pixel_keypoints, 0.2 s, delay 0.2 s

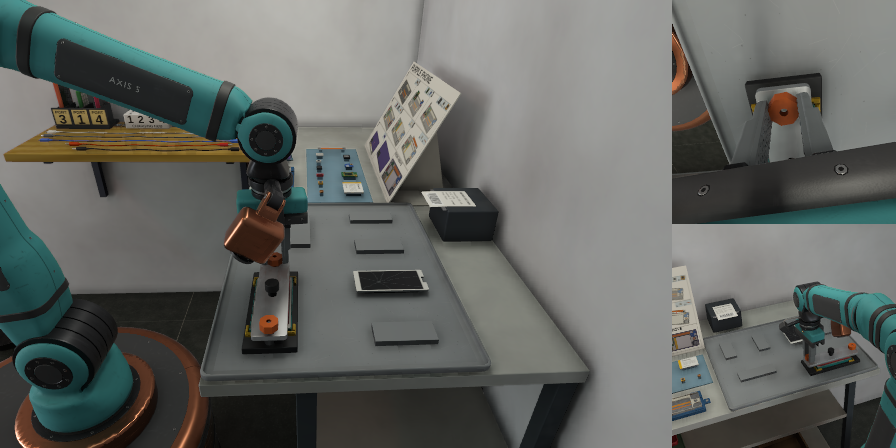R -107 56 743, -3 87 49, 98 -6 17, 25. Camera 473, 3 -87 -49

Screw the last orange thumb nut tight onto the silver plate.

R435453501432540521445553480
